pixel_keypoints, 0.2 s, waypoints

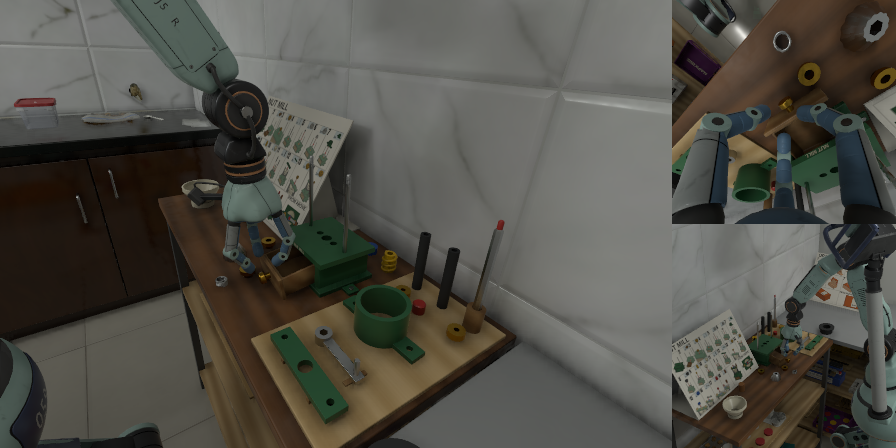R -129 58 593, 3 87 50, 60 -42 68, 35, tips 0 -26 147, 22 13 146, -22 13 146. Base. Camera 394, 4 -89 -45

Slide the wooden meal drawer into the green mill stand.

R415455500419563493435533512t500499500i501501500m499501500
